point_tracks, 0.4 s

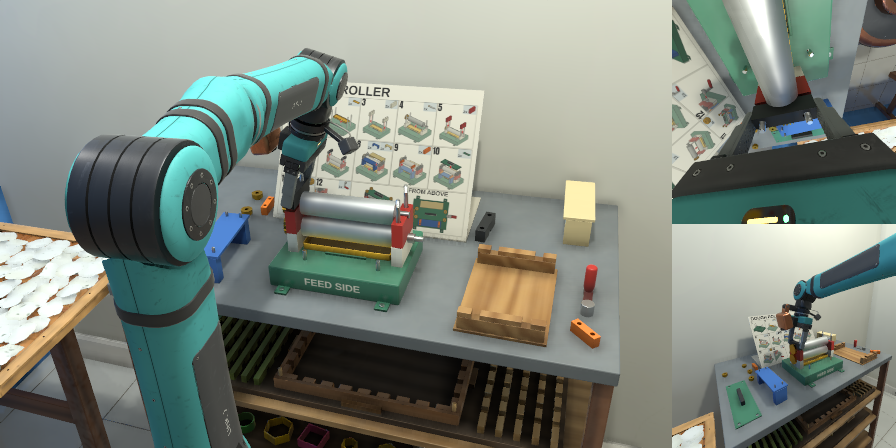R -73 -63 1267, -19 80 56, -32 49 -81, 79. Base. Camera 737, -5 -86 -50
0: (306.4, 131.8, 1.200)
1: (305.0, 177.1, 1.307)
2: (285.1, 201.1, 1.227)
base: (0.000, 0.000, 0.000)

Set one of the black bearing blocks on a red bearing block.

0: (306.5, 135.1, 1.201)
1: (304.0, 181.0, 1.305)
2: (286.4, 202.9, 1.234)
